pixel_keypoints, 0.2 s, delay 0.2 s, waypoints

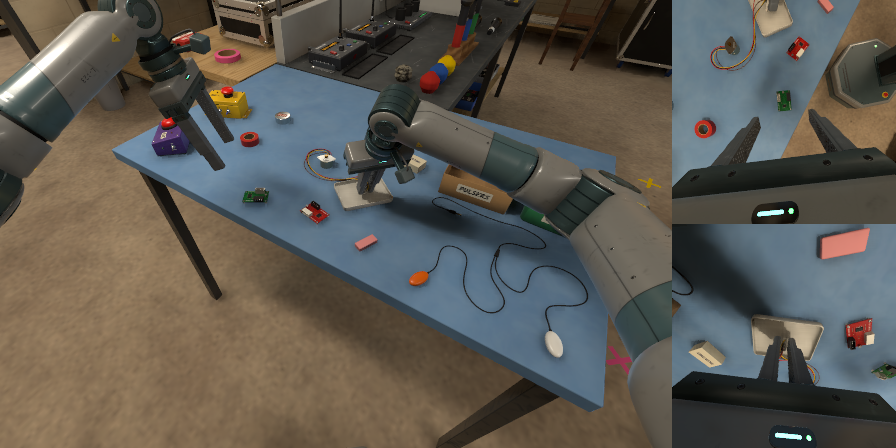R 71 -89 757, -10 36 93, -97 19 -17, 14. L -243 -159 672, 29 64 71, 4 74 -67, 90. Camera 531, 0 -67 -74

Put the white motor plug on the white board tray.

R543366394540414411522419409 L351310500380411499391367500
